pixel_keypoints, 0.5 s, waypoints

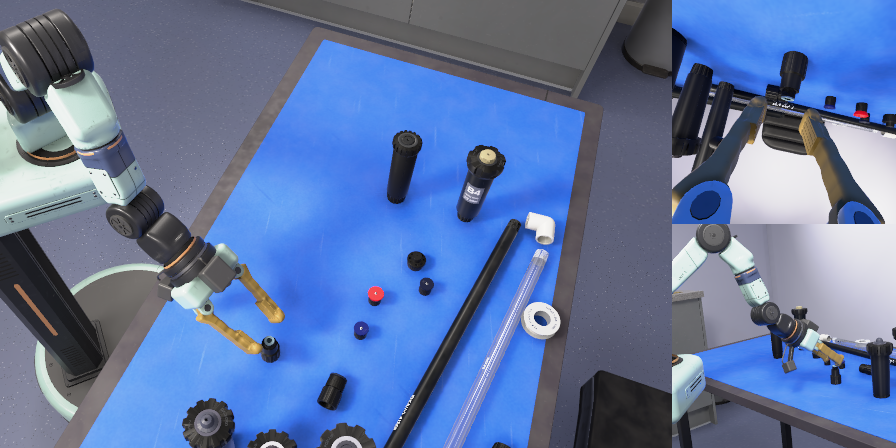R -100 140 814, 65 70 31, 51 -70 50, 37. Camera 828, 5 -56 -82

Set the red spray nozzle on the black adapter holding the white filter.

R405532495448657490468613504
